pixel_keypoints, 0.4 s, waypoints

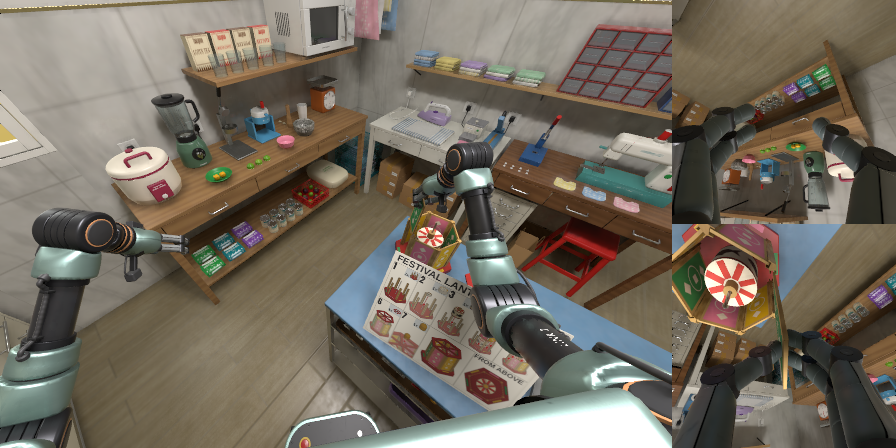R 273 -68 732, -8 32 94, -99 -10 -5, 0, tips 0 -8 144, 12 7 146, -12 6 146. L -440 65 608, -7 23 97, -99 11 -10, 56, tips 0 37 145, 12 -36 146, -12 -36 146. Base. Camera 804, 0 -69 -73

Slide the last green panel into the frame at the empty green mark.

R604443501589470502580469501t500528482i500478488m500477487 L297525500315538499350533501t500500500i500500500m500500500 B500500500
